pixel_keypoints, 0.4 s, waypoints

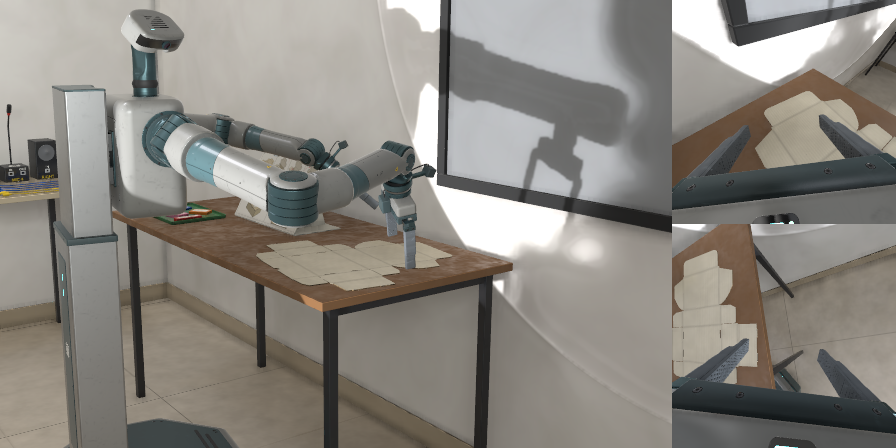R 160 56 2136, 9 80 59, 26 56 -79, 128. L 121 -62 2735, 77 63 -1, -4 3 -100, 128. Base. Camera 652, 0 -98 -21

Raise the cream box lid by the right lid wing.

R568462581559496575587537581 L508433500537469500537469500 B500500500
